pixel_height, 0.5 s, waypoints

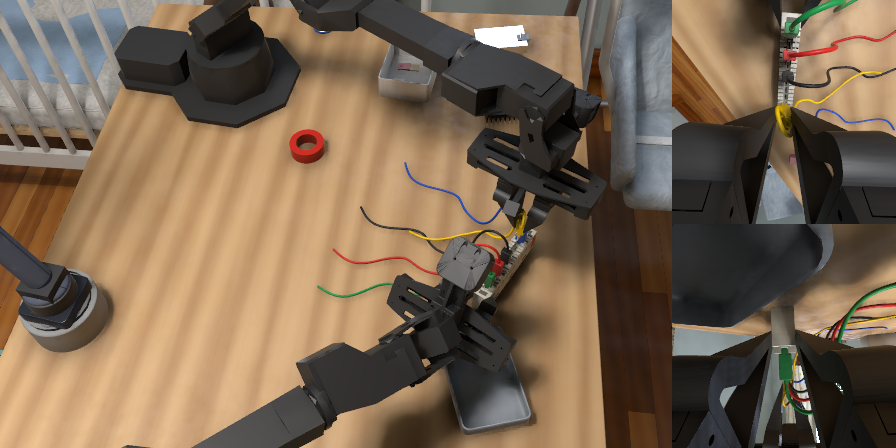R 116 800 460, 51 55 66, -79 0 61, 19. L 170 735 527, 1 100 3, -80 -1 60, 11. Camera 833, -6 81 59, 100 8 0

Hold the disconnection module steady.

R480295033500500500496 L523223090500500499496
